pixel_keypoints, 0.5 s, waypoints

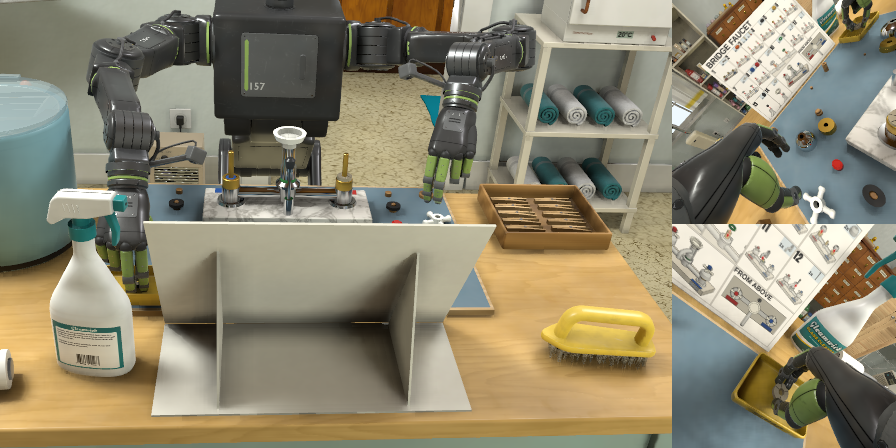R -302 83 1227, -6 86 51, 9 51 -86, 18, tips 15 30 124, 24 63 125, 6 63 125, -10 43 56, -22 42 51. L 174 -64 1389, -7 86 50, 25 -47 85, 51, tips 15 -14 125, 24 -80 126, 6 -80 125, -10 -40 66, -21 -39 60. Base. Camera 744, 7 -86 -50

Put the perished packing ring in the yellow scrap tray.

R299481503305576498303589508t501520493i498489496m499490496r500499500l500500500 L608348500601432499595456502t500500500m500500500r500500500l500500500 B500500500
